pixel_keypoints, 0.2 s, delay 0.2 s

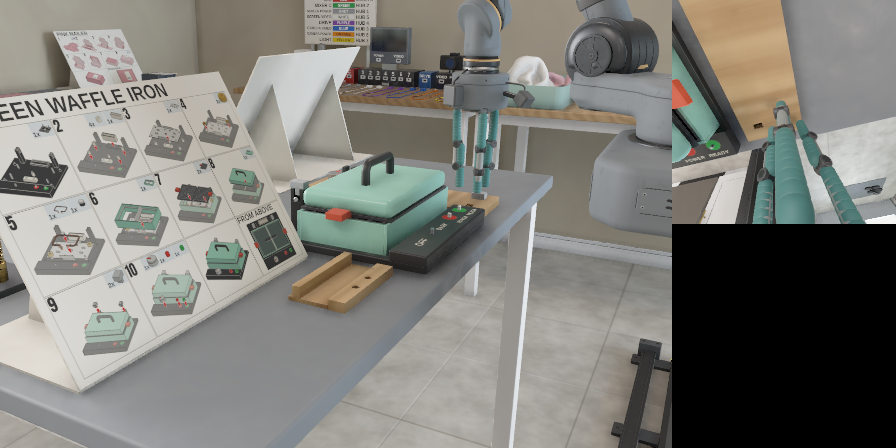R 257 -80 1255, 0 95 30, -1 -30 95, 40. Base. Camera 355, 0 -95 -31

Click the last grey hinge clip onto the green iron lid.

R640353504639455505633442504 B500500500
